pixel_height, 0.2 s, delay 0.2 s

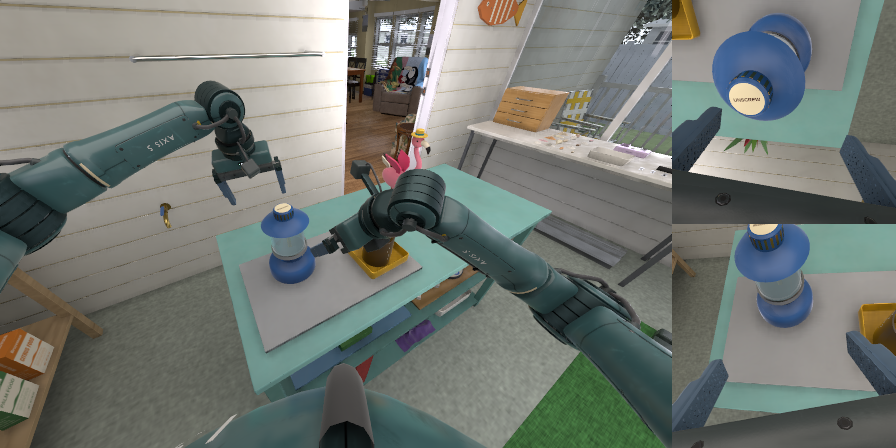R 6 311 340, -46 74 49, 72 0 69, 110. L -190 287 468, 2 97 24, -95 9 -29, 110. Base. Camera 604, 0 63 77, 100 0 0

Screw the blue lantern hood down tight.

R338235293500500500501 L233193337527501495500 B500500500
